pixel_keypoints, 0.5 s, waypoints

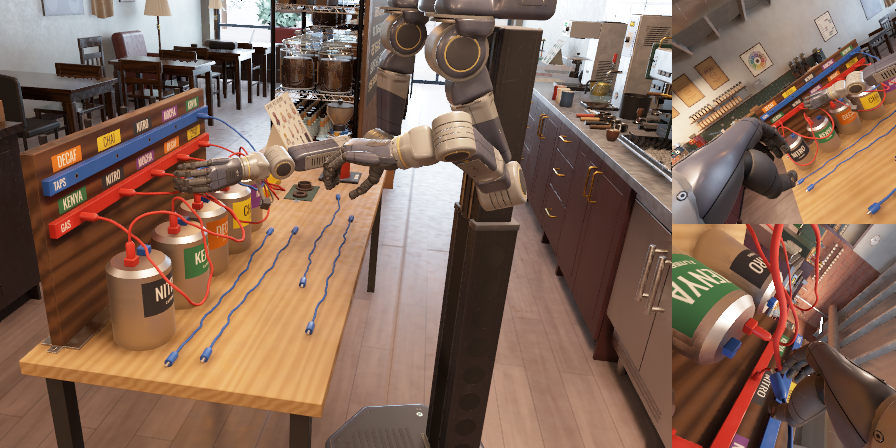R -367 -103 1380, -98 0 19, -18 34 -92, 42, tips 15 17 124, 21 75 126, 4 75 126, -13 75 122, -28 77 109. L 17 -71 1077, -44 70 56, 80 59 -10, 27, tips 15 -26 124, 21 -67 125, 4 -68 125, -13 -68 121, -27 -70 109. Base. Camera 734, 4 -93 -37

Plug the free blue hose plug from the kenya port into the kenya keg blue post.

R397428505355415501344436501t499500500i500501500m500501500r500501500l500501500 L538368500519454500497431500t500500500m500500500r500500500l500500500 B500500500
